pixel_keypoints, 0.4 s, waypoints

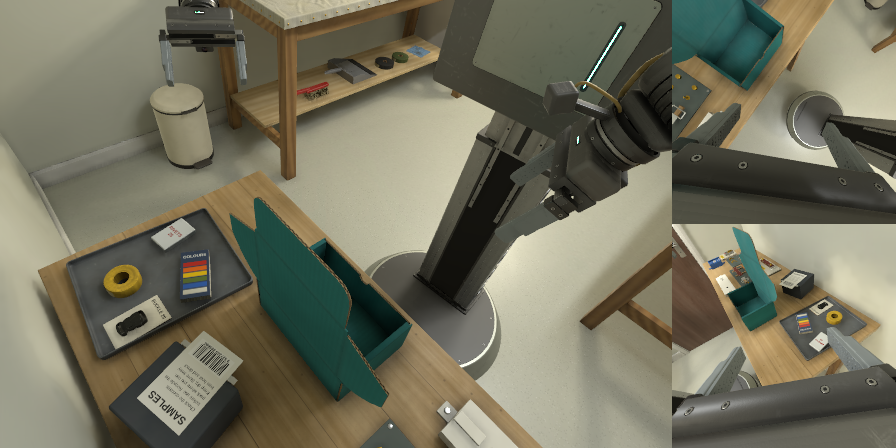R -223 -255 678, 15 97 -16, -96 11 -25, 110. L 235 -28 511, -45 45 77, 44 -64 63, 110. Base. Camera 1468, 8 -65 -75

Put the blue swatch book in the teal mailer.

R363194495407286497332289499 L767384500 B500500500
